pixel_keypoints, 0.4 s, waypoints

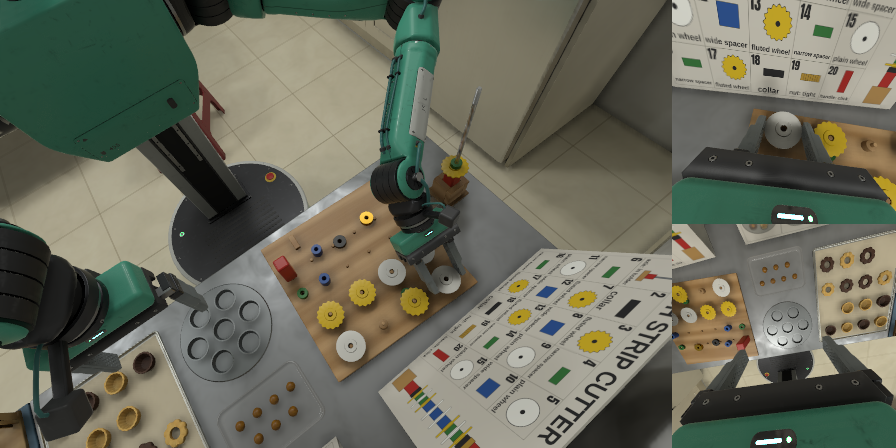R -221 131 427, 12 43 90, -81 56 -16, 110. L 206 100 658, 49 83 28, -83 54 -14, 52. Camera 1457, -13 -43 -90

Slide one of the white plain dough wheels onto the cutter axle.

R242628500365610500271708500 L581400341597513350627482350
